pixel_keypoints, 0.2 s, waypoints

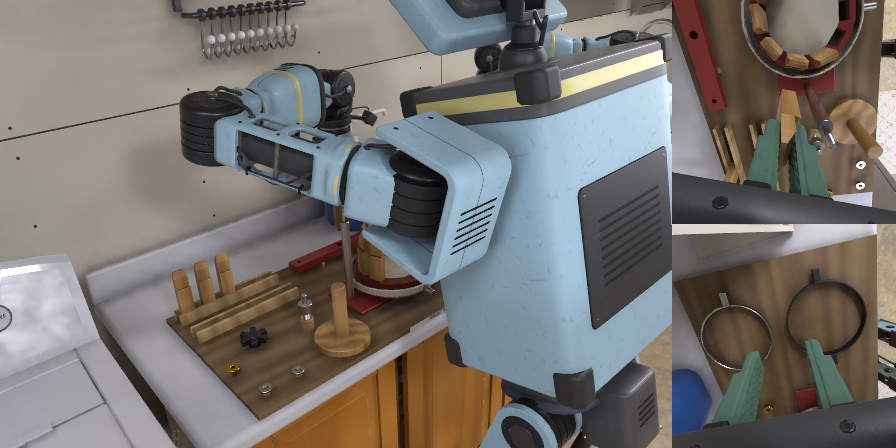R 386 -217 1415, 8 91 41, 63 27 -73, 38. L 7 -77 1154, 8 90 43, 29 39 -87, 10. Base. Camera 679, -8 -91 -42

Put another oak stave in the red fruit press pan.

R649303500638370500657376500 L525355481530442485528437478 B500500500
